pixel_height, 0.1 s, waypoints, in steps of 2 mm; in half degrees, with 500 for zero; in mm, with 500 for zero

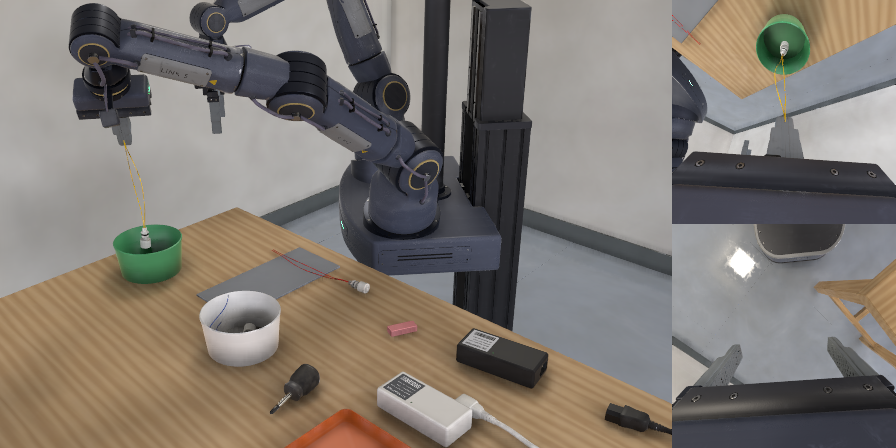R -278 533 1666, 0 100 0, 7 0 -100, 110. L -360 410 1203, -7 85 52, -99 0 -13, 0. Camera 1474, -1 43 90, 100 2 0

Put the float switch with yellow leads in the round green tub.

R218119471500500500500 L123146524507500501500
